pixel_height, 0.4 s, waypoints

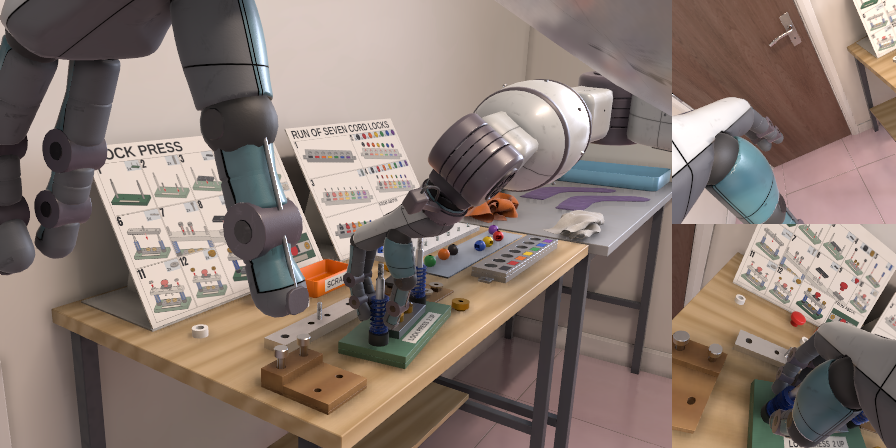R 67 318 788, -2 100 1, -65 -2 76, 18, tips 21 39 153, 34 78 154, 9 78 154. L -86 81 269, 0 100 0, 88 0 -47, 119, tips 22 14 152, 30 -130 154, 6 -130 154. Base. Camera 387, 0 24 97, 100 -2 0

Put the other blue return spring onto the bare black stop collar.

R381294090500500500512t500494500i500506500m500506500 L143249306 B500500500
